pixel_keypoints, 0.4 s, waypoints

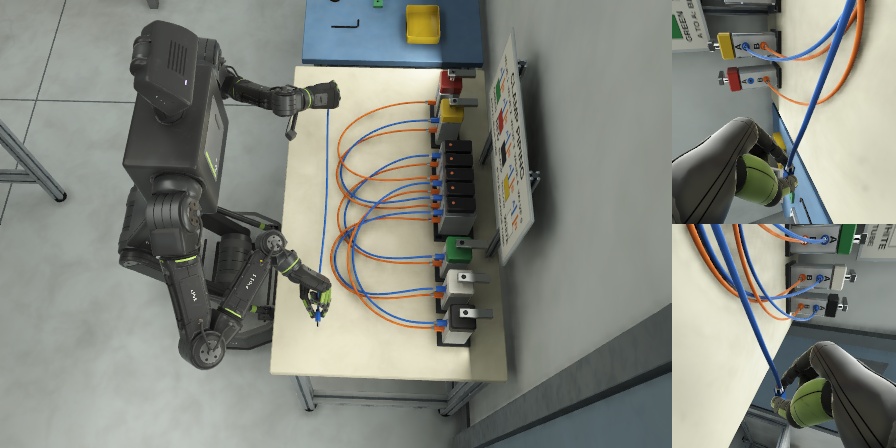R -48 228 1566, 5 97 24, 100 -5 0, 1, tips 15 37 124, 16 60 125, 7 44 66, -10 41 58, -21 40 53. L -18 -396 1851, 11 -46 88, -99 -12 6, 3, tips 14 -33 125, 16 -57 126, 7 -45 63, -10 -43 57, -22 -42 51. Base. Camera 1607, -1 -42 -91

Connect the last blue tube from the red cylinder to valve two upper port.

R483529492493595493498592494t501512496i502489496m500500497r499501499l500500499 L492295490503281489508283489t502483494i503517493m500500500r500500500l500500500 B500500500
